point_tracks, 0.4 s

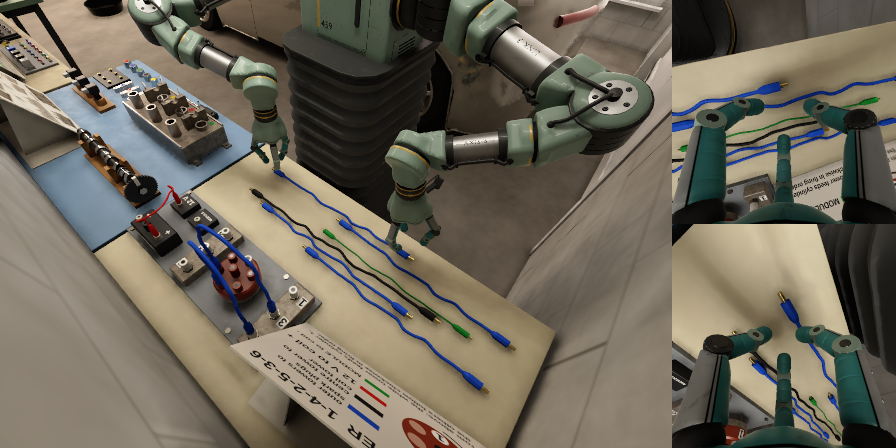R -182 -188 932, -1 60 80, 98 16 -10, 32, tips 0 -24 147, 21 12 146, -21 12 146. L 172 33 745, 15 66 73, 92 18 -35, 52, tips 0 34 147, 29 -17 147, -29 -17 147. Base. Camera 1535, 2 -60 -80
0: (267.0, 124.9, 0.837)
1: (265.0, 158.2, 0.935)
2: (281.9, 160.6, 0.930)
3: (0.000, -0.024, 0.147)
4: (0.021, 0.012, 0.146)
5: (-0.021, 0.012, 0.146)
10: (408.9, 200.5, 0.657)
11: (423.1, 239.9, 0.732)
12: (392.8, 234.0, 0.757)
13: (0.000, 0.034, 0.147)
14: (0.029, -0.017, 0.147)
15: (-0.029, -0.017, 0.147)
base: (0.000, 0.000, 0.000)

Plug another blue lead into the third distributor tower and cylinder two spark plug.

0: (269.3, 125.5, 0.854)
1: (266.7, 158.1, 0.952)
2: (283.4, 160.3, 0.948)
10: (418.1, 202.5, 0.680)
11: (432.5, 240.6, 0.753)
12: (403.2, 234.3, 0.782)
13: (0.000, 0.033, 0.146)
14: (0.030, -0.017, 0.147)
